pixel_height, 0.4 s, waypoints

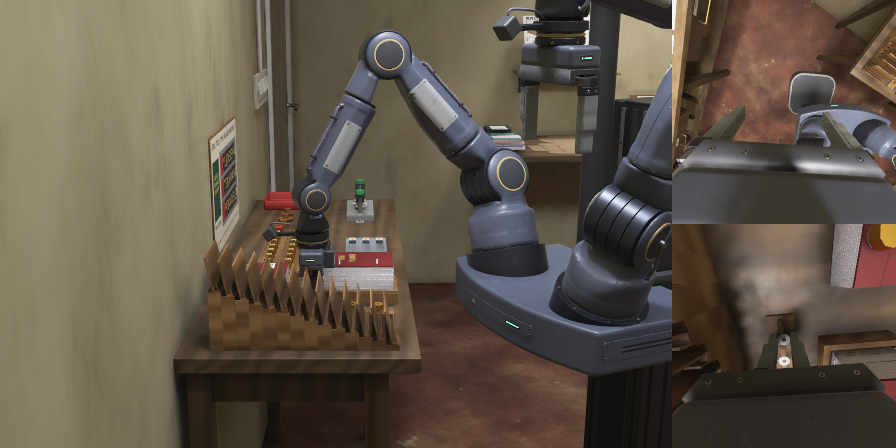R -54 593 1639, 0 100 0, 3 0 100, 17. L 290 175 1115, 0 100 0, -37 0 93, 110. Base. Camera 619, 0 25 97, 100 1 0

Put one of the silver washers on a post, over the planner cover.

R312293044500500500494 L554136443 B500500500
